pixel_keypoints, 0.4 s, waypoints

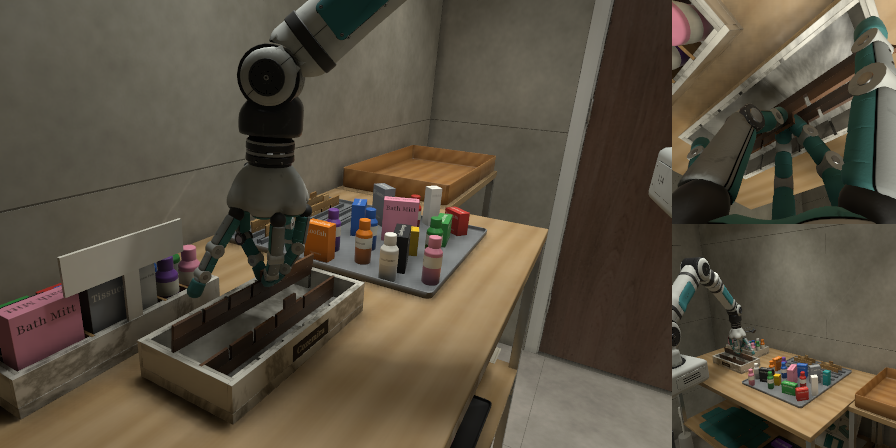R -93 65 629, -7 95 32, 84 23 -48, 1, tips 0 -7 146, 94 -31 143, 6 7 147, -6 7 147, -95 -31 143. Base. Camera 354, 5 -95 -32

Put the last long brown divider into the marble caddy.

R433443497426570497436575501t500515490i500500500m489487490r511489490l500500500 B500500500
